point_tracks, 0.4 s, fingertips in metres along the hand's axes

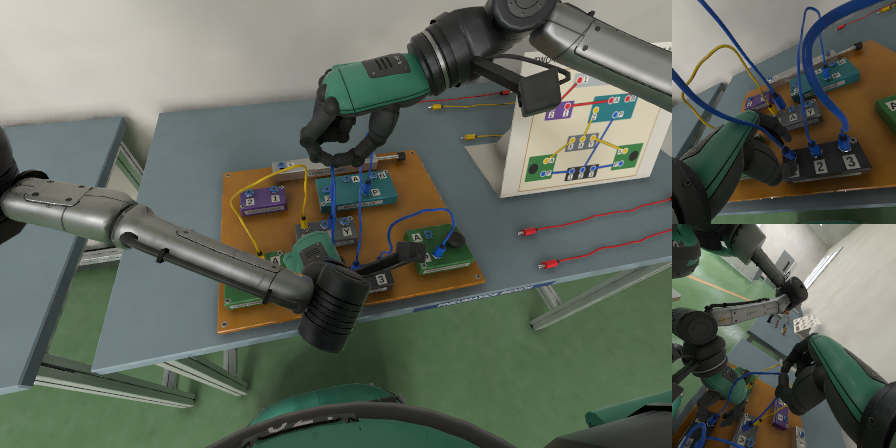R -9 -70 343, -39 60 70, -90 -9 -43, 0, tips 18 39 107, 19 52 108, 6 45 62, -10 43 56, -22 41 51. L -9 78 495, 13 45 89, 44 78 -45, 29, tips 16 -24 124, 24 -69 125, 6 -69 125, -10 -40 64, -21 -39 58. Base. Head -11 49. Camera 1317, 2 -59 -81
0: (376.8, 64.9, 0.259)
1: (334.6, 165.4, 0.347)
2: (319.3, 162.4, 0.338)
3 thumb: (0.018, 0.039, 0.107)
4 index: (0.019, 0.052, 0.108)
5 middle: (0.006, 0.045, 0.062)
6 ring: (-0.010, 0.043, 0.056)
7 little: (-0.022, 0.041, 0.051)
10: (316.8, 240.7, 0.389)
11: (335.9, 280.5, 0.484)
12: (323.5, 256.1, 0.506)
13 thumb: (0.016, -0.024, 0.124)
14 index: (0.024, -0.069, 0.125)
15 middle: (0.006, -0.069, 0.125)
16 ring: (-0.010, -0.040, 0.064)
17 little: (-0.021, -0.039, 0.058)
base: (0.000, 0.000, 0.000)
head: (-0.199, 0.852)

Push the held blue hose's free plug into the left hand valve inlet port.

0: (376.7, 64.9, 0.259)
1: (334.6, 165.4, 0.347)
2: (319.3, 162.4, 0.338)
3 thumb: (0.018, 0.046, 0.103)
4 index: (0.020, 0.046, 0.104)
5 middle: (0.006, 0.045, 0.063)
6 ring: (-0.010, 0.044, 0.055)
7 little: (-0.021, 0.041, 0.051)
10: (307.0, 224.4, 0.352)
11: (329.7, 271.4, 0.447)
12: (317.4, 245.3, 0.470)
13 thumb: (0.015, -0.024, 0.124)
14 index: (0.025, -0.069, 0.125)
16 ring: (-0.010, -0.040, 0.065)
17 little: (-0.021, -0.039, 0.060)
